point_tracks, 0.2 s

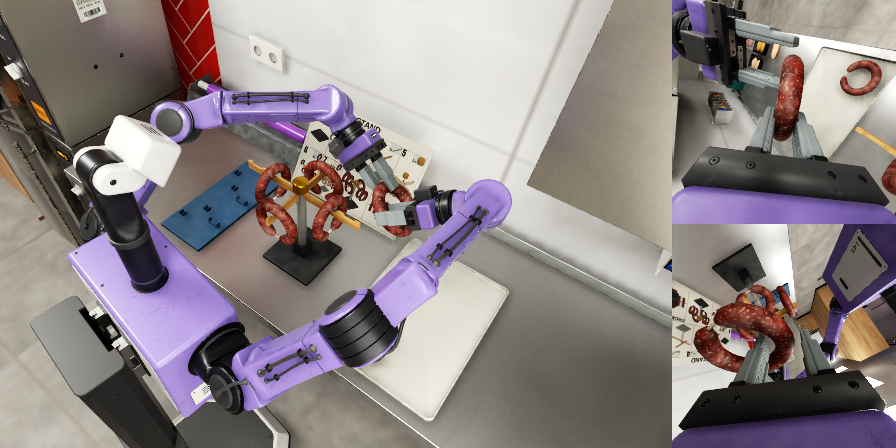R 109 -20 957, -76 7 65, -60 32 -73, 45. L 109 -80 1007, 57 82 11, -64 36 68, 28. Base. Camera 1104, 4 -66 -75
0: (440.2, 208.4, 0.879)
1: (395.5, 208.8, 0.981)
2: (379.3, 218.5, 0.933)
10: (353.8, 140.5, 0.994)
11: (377.2, 190.9, 1.023)
12: (392.9, 181.9, 0.991)
base: (0.000, 0.000, 0.000)

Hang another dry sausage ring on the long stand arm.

0: (453.5, 208.4, 0.864)
1: (406.9, 209.4, 0.966)
2: (391.1, 219.5, 0.918)
10: (352.3, 138.0, 0.993)
11: (379.8, 186.2, 1.014)
12: (386.4, 182.4, 1.000)
